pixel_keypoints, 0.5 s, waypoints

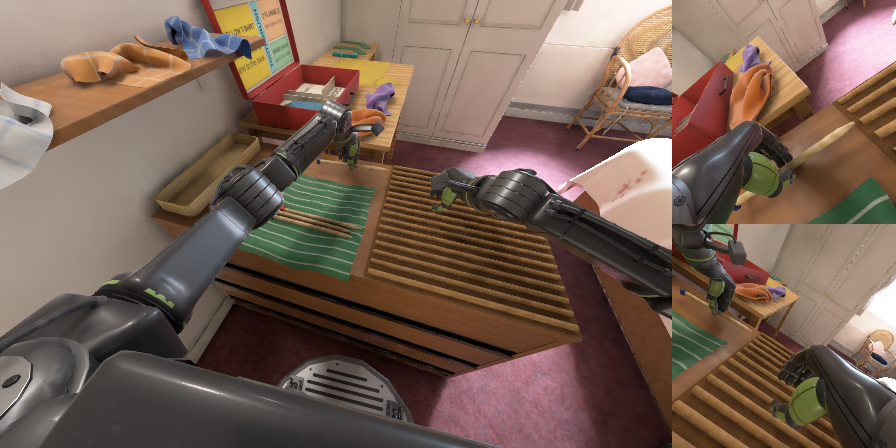R 253 -60 565, -12 40 91, 20 -89 42, 30, tips 15 24 124, 21 69 125, 4 69 125, -13 70 122, -27 72 109. L 54 -203 748, 6 65 76, -29 74 -61, 7, tips 16 -34 124, 21 -57 125, 4 -57 125, -13 -56 121, -27 -53 110. Base. Head 12 50. Camera 1174, 0 -64 -77

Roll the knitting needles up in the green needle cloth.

R629419500598478497598449502t500500500i500500500m500499500r500500500l500500500 L511355458511412467512407459t500489496i500507497m500503499r500500500l500500500 B500500500 E499500
